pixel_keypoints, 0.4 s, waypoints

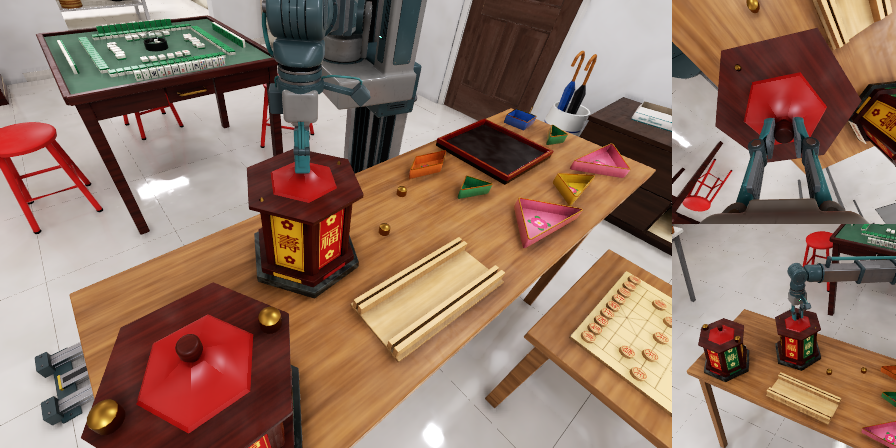R -59 -113 591, -5 72 69, 6 69 -72, 22. Base. Camera 577, 5 -72 -69

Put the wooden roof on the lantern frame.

R464308509466402494466412522 B500500500
